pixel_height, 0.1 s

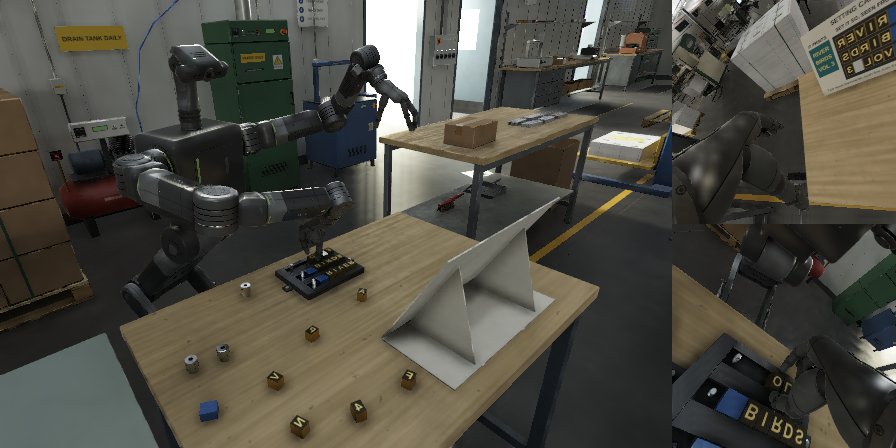R -90 569 1020, 0 100 0, -64 0 77, 20, tips 15 23 124, 16 70 125, 6 44 64, -10 42 58, -22 41 52. L 172 256 1259, 0 100 0, -88 0 48, 96, tips 15 12 123, 21 -106 124, 4 -106 125, -13 -107 122, -28 -104 102. Base. Camera 612, -2 42 91, 100 4 0

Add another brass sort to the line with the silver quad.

R310247067500510500503t500498500i499503500m500499507r500499505l501499504 L393125356
